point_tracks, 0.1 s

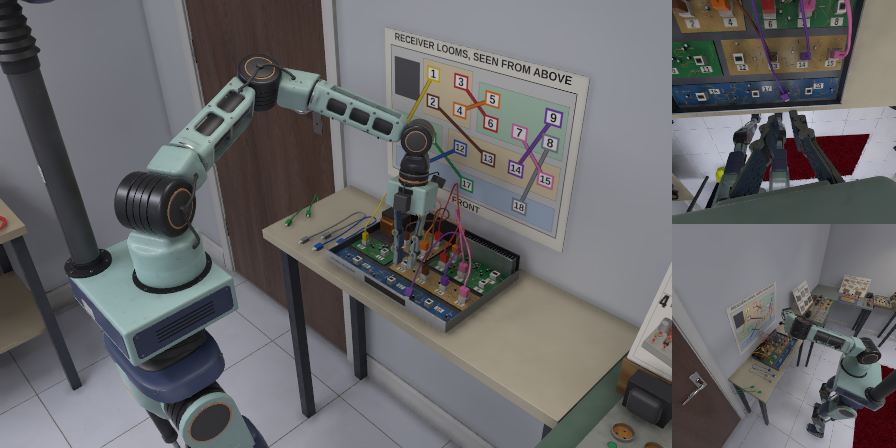R 156 74 1448, -5 91 41, 81 28 -52, 22. Base. Camera 991, -6 -84 -55
0: (409.4, 207.0, 1.399)
1: (396.2, 253.0, 1.459)
2: (412.2, 258.7, 1.437)
base: (0.000, 0.000, 0.000)

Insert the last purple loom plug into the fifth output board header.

0: (411.6, 210.3, 1.404)
1: (399.2, 256.8, 1.462)
2: (416.2, 261.3, 1.444)
